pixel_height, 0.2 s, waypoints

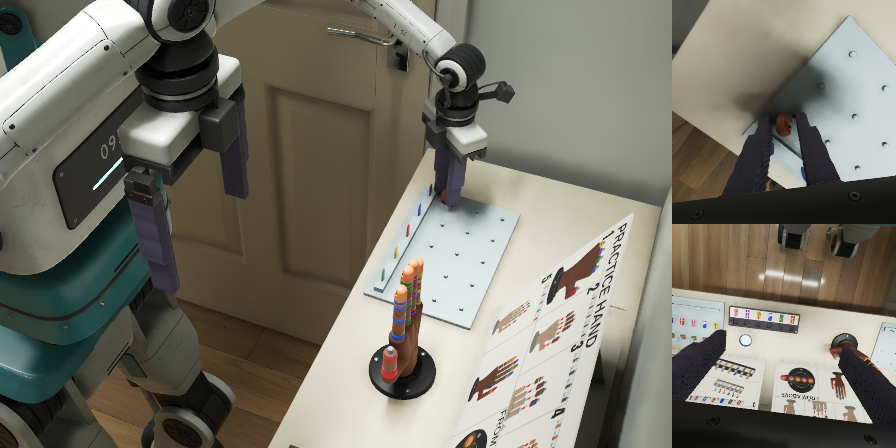R -134 617 617, 0 100 0, 40 0 92, 128. L 188 1062 1152, 0 100 -1, 43 -1 -90, 27. Base. Camera 1094, 0 70 71, 100 1 0

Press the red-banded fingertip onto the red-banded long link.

L446191032500500500473
